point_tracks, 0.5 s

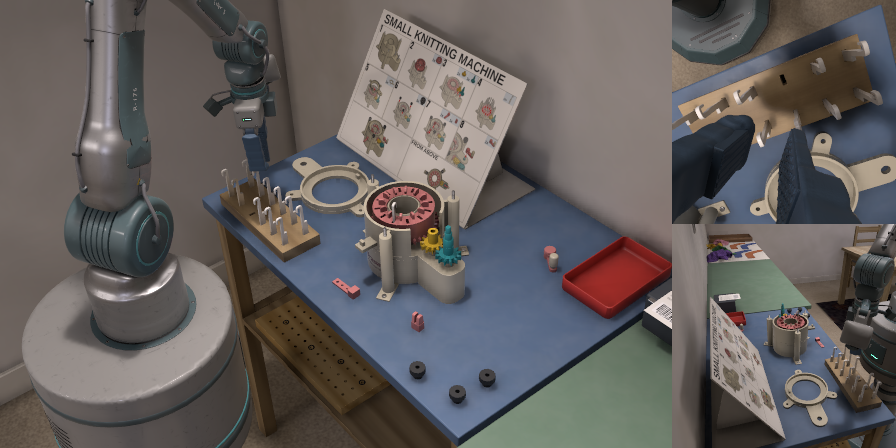R -144 -127 1765, 9 77 63, 4 -63 77, 23. Base. Camera 1160, -8 -77 -63
0: (250.3, 102.7, 1.690)
1: (258.4, 162.9, 1.749)
2: (260.8, 150.0, 1.782)
base: (0.000, 0.000, 0.000)

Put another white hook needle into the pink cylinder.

0: (214.1, 101.6, 1.756)
1: (215.3, 157.7, 1.823)
2: (233.2, 148.8, 1.842)
